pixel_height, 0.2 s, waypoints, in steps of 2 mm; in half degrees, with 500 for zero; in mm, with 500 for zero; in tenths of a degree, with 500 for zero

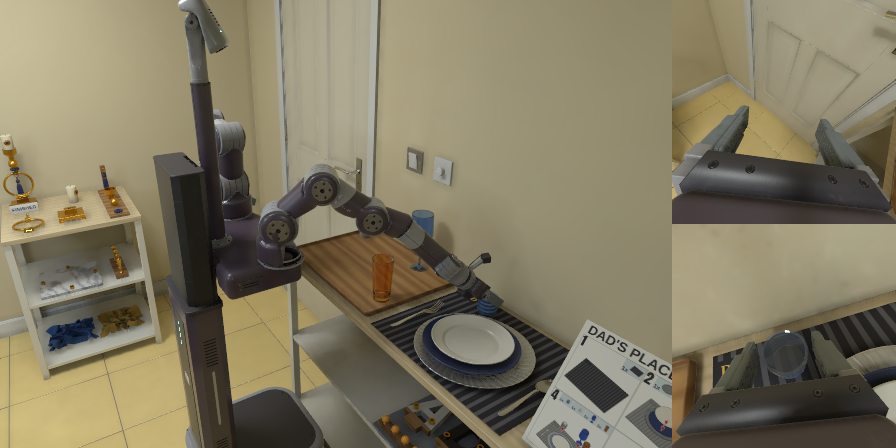R 476 816 1304, 71 64 30, 39 -1 -92, 74. L -390 728 1911, 39 51 77, 90 -3 -43, 94. Base. Camera 1674, 0 40 92, 100 0 0

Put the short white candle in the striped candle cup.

R487291436500500500500 L242199473 B500500500
